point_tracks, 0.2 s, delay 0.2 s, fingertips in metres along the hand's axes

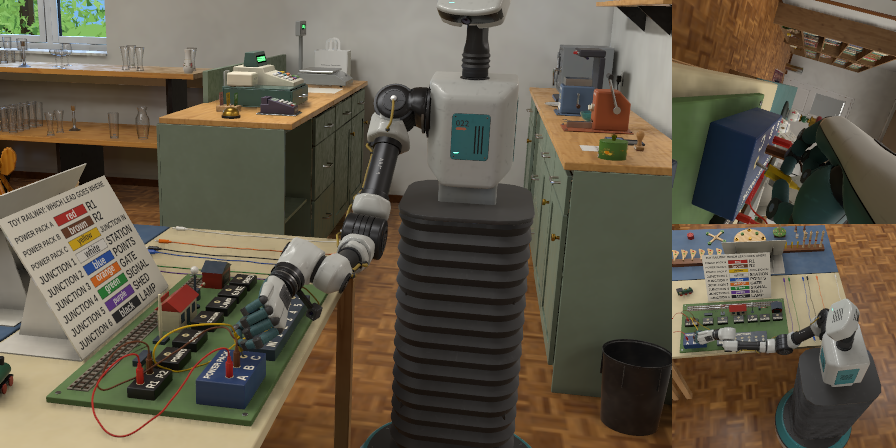R -179 206 1389, -83 51 -24, 41 25 -88, 0, tips 19 35 106, 19 56 107, 7 45 62, -10 43 55, -22 42 50. Base. Camera 1416, 2 -96 -26
0: (290.0, 304.6, 1.418)
1: (230.4, 339.2, 1.398)
2: (233.9, 343.6, 1.380)
3 thumb: (0.019, 0.035, 0.106)
4 index: (0.019, 0.056, 0.107)
5 middle: (0.007, 0.045, 0.062)
6 ring: (-0.010, 0.043, 0.055)
7 little: (-0.022, 0.042, 0.050)
base: (0.000, 0.000, 0.000)

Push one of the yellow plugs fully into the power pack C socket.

0: (289.7, 305.1, 1.419)
1: (230.2, 339.7, 1.399)
2: (233.6, 344.1, 1.381)
3 thumb: (0.019, 0.041, 0.104)
4 index: (0.021, 0.048, 0.101)
6 ring: (-0.010, 0.043, 0.056)
7 little: (-0.021, 0.042, 0.050)
